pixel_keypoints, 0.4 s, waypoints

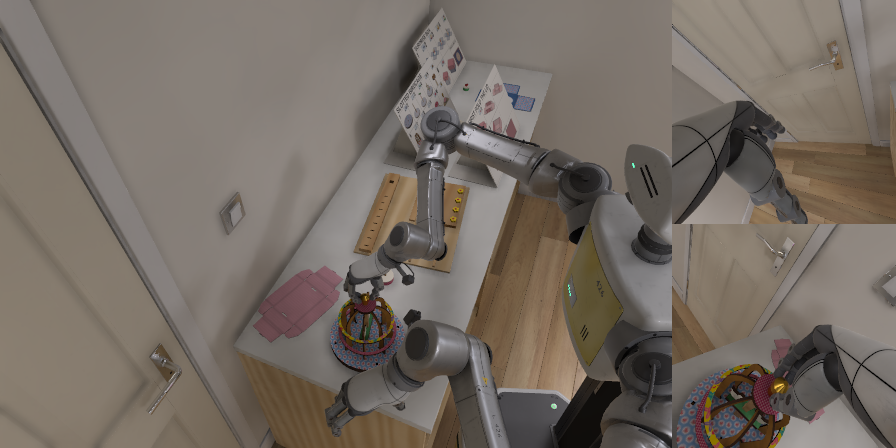R 78 193 1316, 7 68 73, -100 3 7, 20, tips 16 32 134, 26 68 136, 7 69 135, -11 46 60. L 57 340 908, 7 68 73, 97 -21 9, 104, tips 9 10 133, 25 -112 135, 6 -113 135, -11 -113 131. Base. Camera 1310, -7 -68 -73

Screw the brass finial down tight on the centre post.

R527566500535599508522615492t500498500i500502500m500502500r500499501 L528729500 B500500500
